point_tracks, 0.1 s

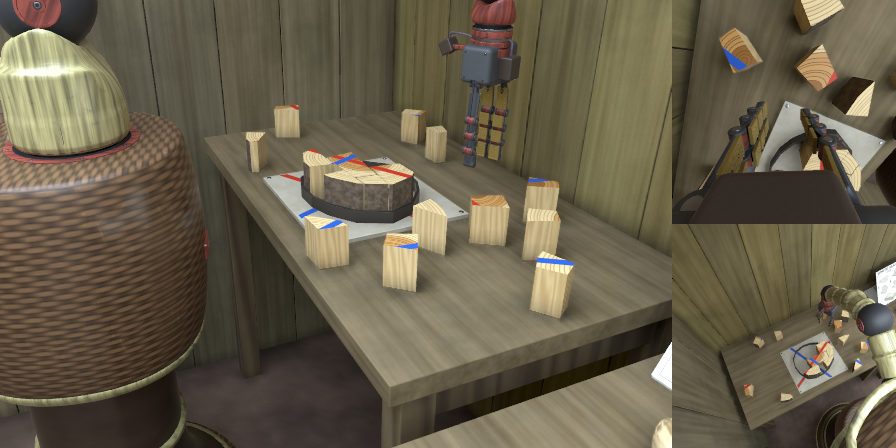R 245 -126 1071, 0 90 44, -66 33 -67, 48. Base. Camera 497, -1 -90 -44
0: (486.2, 79.2, 1.018)
1: (488.8, 144.5, 1.094)
2: (468.4, 154.5, 1.048)
base: (0.000, 0.000, 0.000)

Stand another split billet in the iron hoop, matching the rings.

0: (519.0, 80.3, 1.014)
1: (517.5, 145.1, 1.092)
2: (503.9, 156.7, 1.041)
